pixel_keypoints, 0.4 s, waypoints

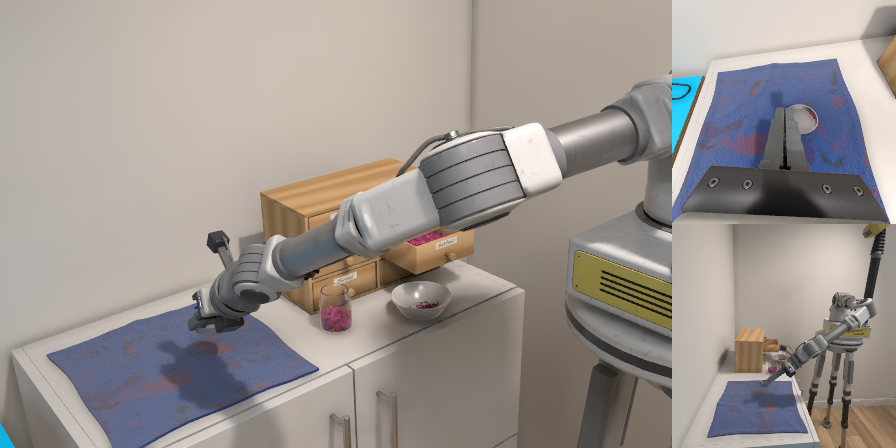R -215 154 1204, -48 37 80, 85 -5 53, 1. Camera 662, -5 -92 -38

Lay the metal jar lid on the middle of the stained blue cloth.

R370671509337686513348683511
